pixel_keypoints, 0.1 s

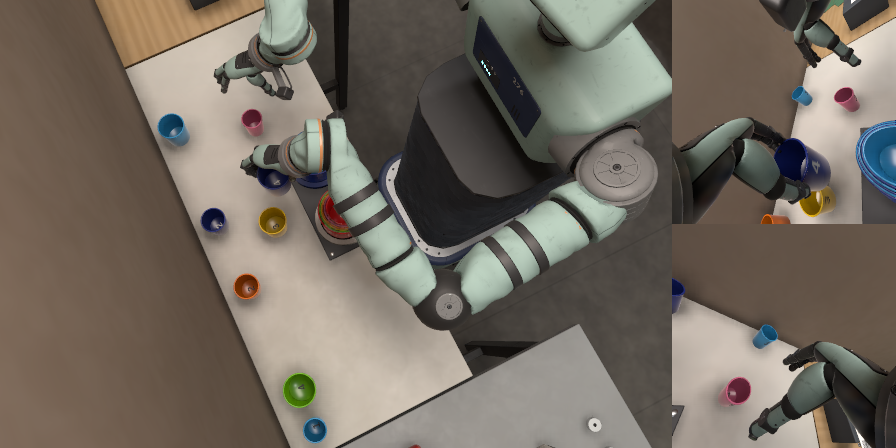R -170 -259 984, 2 23 97, -99 -11 4, 80, tips 13 -7 104, 17 86 105, 3 86 105. L -111 -92 920, -2 31 95, 97 22 -6, 55, tips 13 -7 105, 18 -77 107, 3 -72 105. Base. Camera 1050, -1 -22 -98

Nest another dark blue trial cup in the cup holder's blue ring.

R385224505425287503374267507t500500500i500500500m500500500 L449339503472394503439385502t499491500i500499500m500509499 B500500500
